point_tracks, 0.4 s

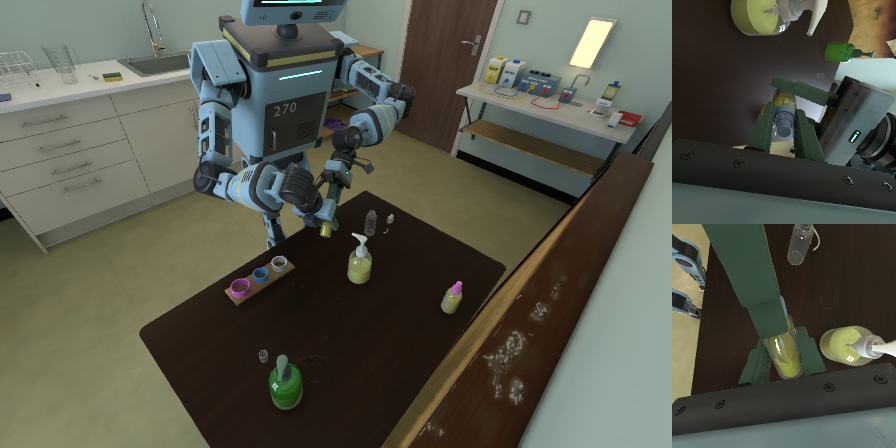R -20 2 911, 35 44 83, 88 14 -45, 30. L -14 -50 908, -23 97 -11, -35 -19 -92, 22. Base. Camera 1545, 4 -76 -65
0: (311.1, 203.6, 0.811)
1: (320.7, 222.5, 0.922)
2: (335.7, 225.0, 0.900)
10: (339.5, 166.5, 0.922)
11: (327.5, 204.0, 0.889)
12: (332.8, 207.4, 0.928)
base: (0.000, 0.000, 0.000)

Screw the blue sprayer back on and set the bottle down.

0: (310.7, 203.6, 0.812)
1: (322.2, 222.8, 0.920)
2: (334.4, 224.7, 0.901)
10: (339.8, 166.5, 0.921)
11: (325.3, 203.0, 0.882)
12: (335.3, 208.3, 0.934)
